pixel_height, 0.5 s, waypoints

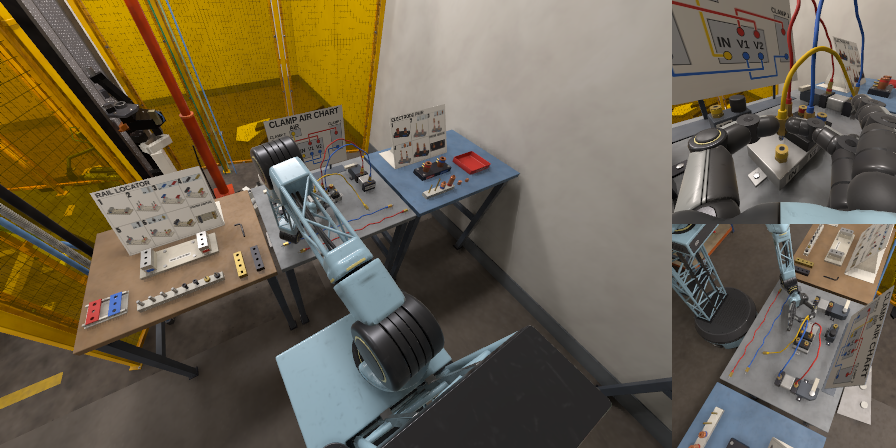R -105 831 899, 33 0 94, 94 1 -33, 6, tips 0 -18 159, 30 96 175, 0 12 161, -30 105 172. Camera 929, 0 77 64, 100 0 0

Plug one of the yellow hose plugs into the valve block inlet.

R315194079500500500494t500518488i500499501m500471478r500504497
